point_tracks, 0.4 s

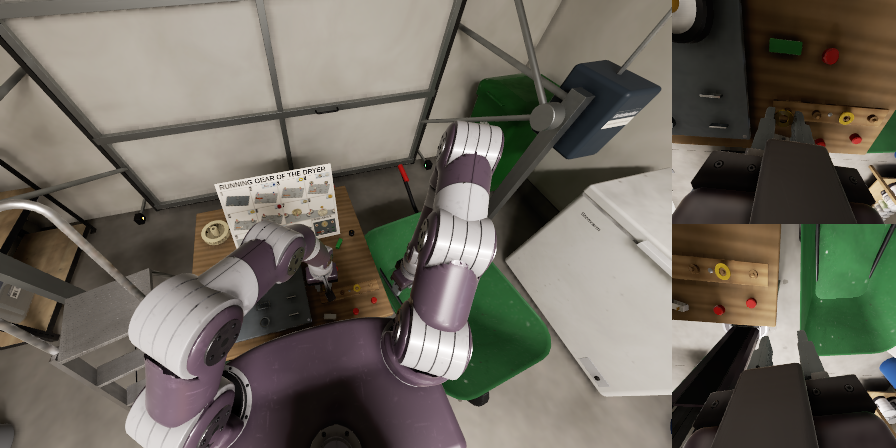R 211 199 807, 0 58 81, 87 -40 29, 38. L -43 214 879, 1 57 82, 99 -14 8, 26. Base. Camera 909, 0 -58 -82
0: (410.7, 269.5, 0.709)
1: (394.2, 290.1, 0.798)
2: (408.5, 281.5, 0.815)
10: (320.4, 270.2, 0.780)
11: (329.0, 283.7, 0.881)
12: (315.9, 285.8, 0.877)
base: (0.000, 0.000, 0.000)

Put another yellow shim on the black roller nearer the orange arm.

0: (410.7, 269.4, 0.709)
1: (394.2, 290.0, 0.798)
2: (408.5, 281.4, 0.815)
10: (285.6, 267.3, 0.772)
11: (296.8, 281.6, 0.872)
12: (285.8, 283.3, 0.869)
